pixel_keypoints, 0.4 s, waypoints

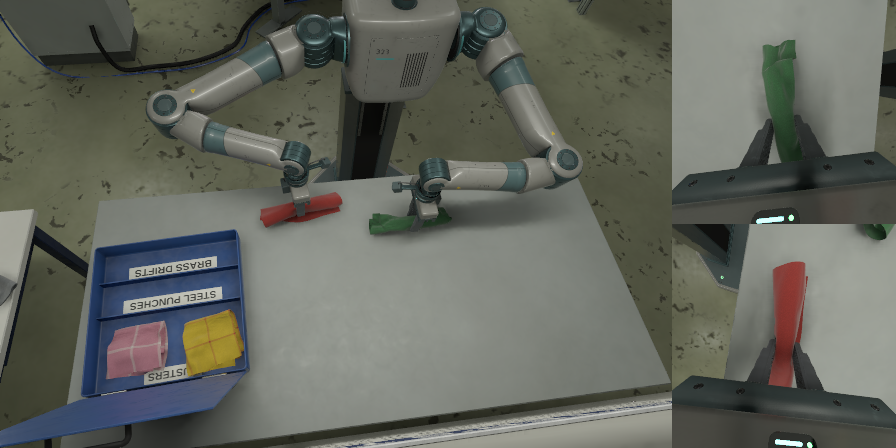R -114 -53 1284, -4 44 89, 25 87 -42, 31. L 239 -8 1275, -4 45 89, -12 -89 44, 39. Base. Camera 2045, 4 -45 -89

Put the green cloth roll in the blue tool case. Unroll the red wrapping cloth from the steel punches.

R468438442468462445472480448 L594447464582467465587489468 B500500500
